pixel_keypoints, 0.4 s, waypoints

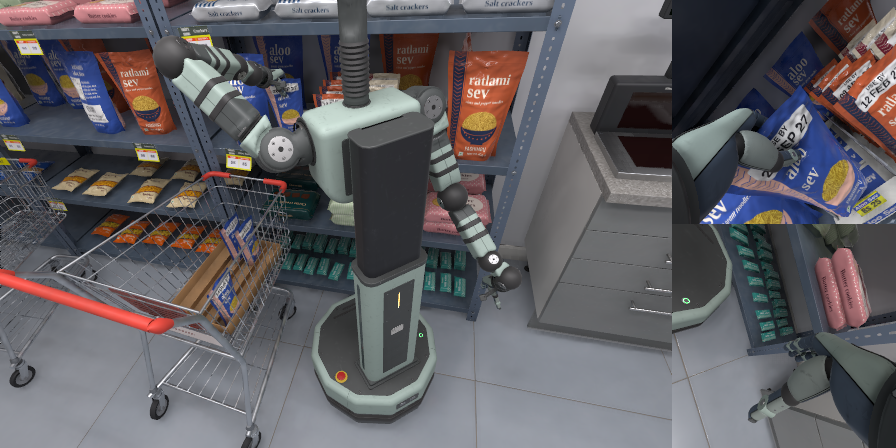R 540 251 1258, 28 79 55, -13 -54 83, 81, tips 13 -10 103, 18 89 104, 3 90 105, -11 90 102. L -177 -459 1259, 26 42 87, -18 91 -38, 4, tips 13 -30 105, 18 -48 105, 3 -45 105, -10 -43 102. Base. Camera 1631, -8 -74 -67

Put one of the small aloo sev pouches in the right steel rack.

R652569500 L454248602466288596466284592t499497499i500502499m500501500r499500499 B500500500
